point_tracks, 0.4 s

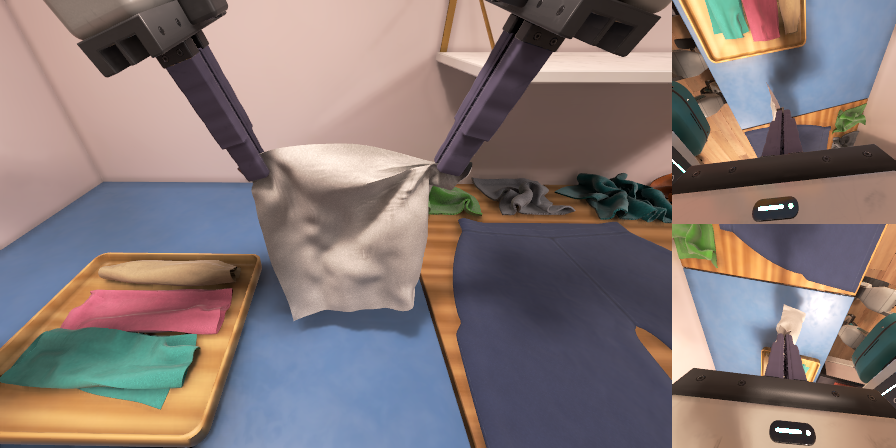R 119 -67 285, -24 67 70, -3 72 -69, 3. L -86 -63 295, 31 67 68, 2 -71 70, 2. Base. Head 8 36. Camera 407, 0 -81 -59
0: (539.6, 18.2, 0.200)
1: (448.3, 151.4, 0.293)
2: (454.0, 163.8, 0.277)
10: (175.0, 36.3, 0.214)
11: (256.3, 157.8, 0.302)
12: (251.7, 169.5, 0.287)
base: (0.000, 0.000, 0.000)
head: (0.138, 0.627)

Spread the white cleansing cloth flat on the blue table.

0: (539.2, 18.1, 0.200)
1: (448.0, 151.0, 0.293)
2: (453.9, 163.8, 0.277)
10: (175.0, 36.3, 0.213)
11: (256.3, 157.5, 0.303)
12: (251.6, 169.7, 0.286)
head: (0.137, 0.627)
